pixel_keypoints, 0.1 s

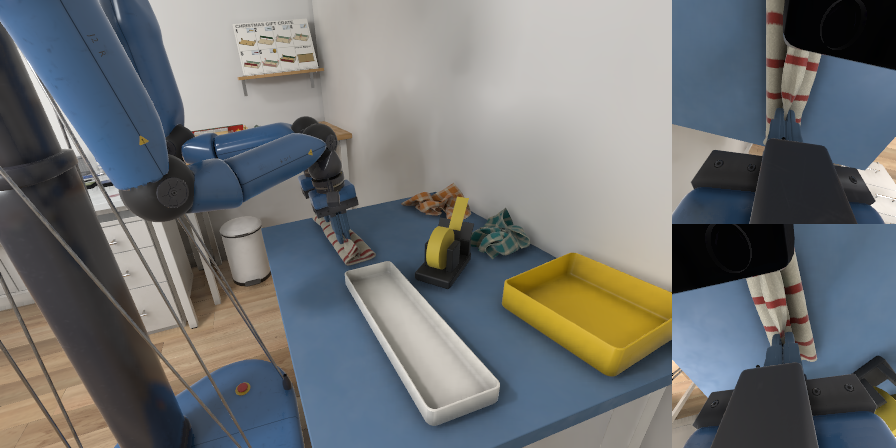R 16 28 788, 23 86 45, 93 -32 15, 5. L -20 -22 903, 23 87 44, -93 32 -15, 3. Base. Camera 397, -10 -90 -42

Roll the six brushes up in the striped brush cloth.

R493445497501517498509514496 L479422498486488498497483499 B500500500
